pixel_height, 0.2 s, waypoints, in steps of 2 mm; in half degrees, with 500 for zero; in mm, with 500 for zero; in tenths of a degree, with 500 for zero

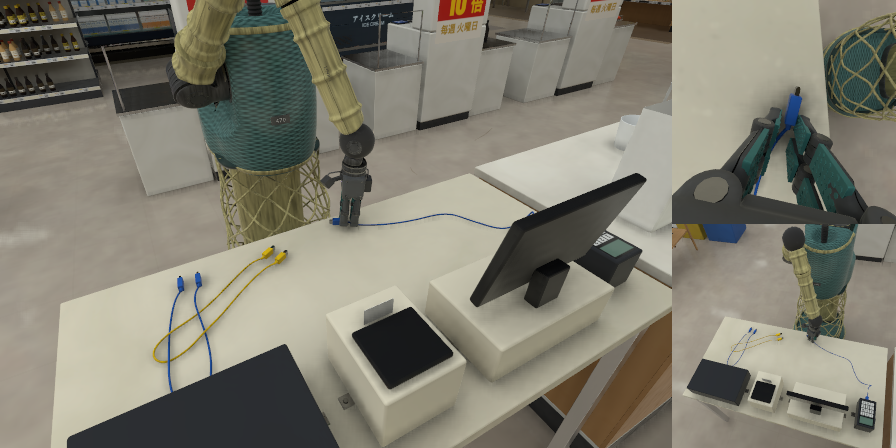R 20 621 898, -9 100 2, -4 -2 100, 18. Base. Camera 1444, -1 58 81, 100 3 0

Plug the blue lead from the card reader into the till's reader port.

R348216411500500500500 B500500500
